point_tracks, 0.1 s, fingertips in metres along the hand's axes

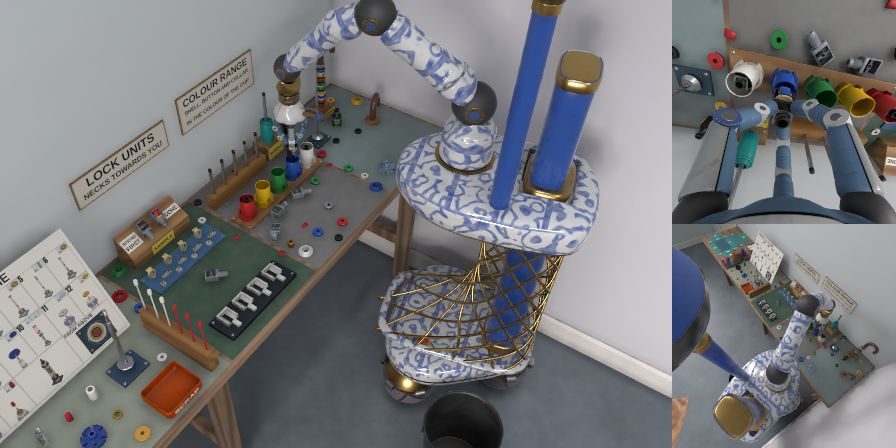R -130 -240 1944, -1 69 72, -80 43 -42, 19, tips 0 -17 147, 14 9 147, -16 8 147. Base. Camera 1376, 0 -69 -72
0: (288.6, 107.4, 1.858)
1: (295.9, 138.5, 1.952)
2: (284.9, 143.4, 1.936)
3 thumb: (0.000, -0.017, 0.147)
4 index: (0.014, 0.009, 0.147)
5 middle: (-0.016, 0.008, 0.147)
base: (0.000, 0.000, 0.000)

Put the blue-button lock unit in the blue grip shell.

0: (288.4, 108.7, 1.859)
1: (293.4, 140.6, 1.951)
2: (287.0, 143.9, 1.940)
3 thumb: (0.000, -0.007, 0.143)
4 index: (0.002, 0.001, 0.141)
5 middle: (-0.003, 0.002, 0.141)
